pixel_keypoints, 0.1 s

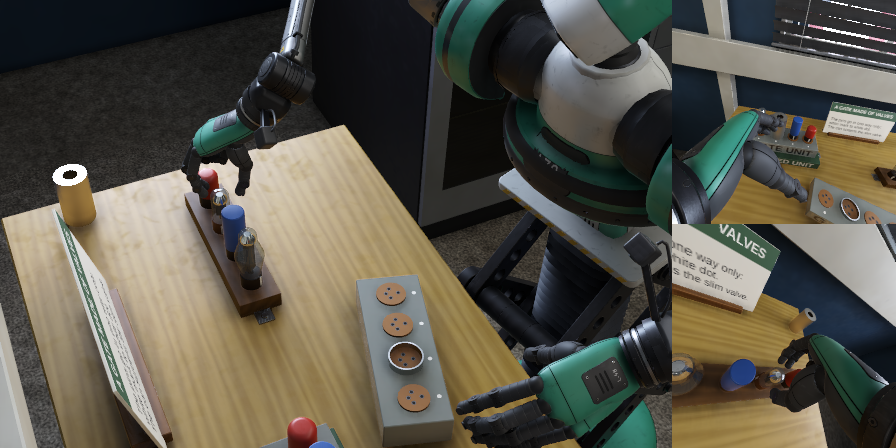R -174 -56 1465, 0 72 69, -100 -5 4, 40, tips 15 20 125, 23 74 125, 6 75 125, -10 40 66, -21 39 60. L 176 167 1014, -58 18 80, 68 -43 59, 96, tips 15 12 123, 21 -106 124, 4 -106 125, -13 -107 122, -28 -104 102. Base. Camera 1080, 0 -72 -69

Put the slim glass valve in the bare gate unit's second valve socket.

R380365509403458508370456508t500506500i500496500m500495500r500500500l500500500 L754725500 B500500500
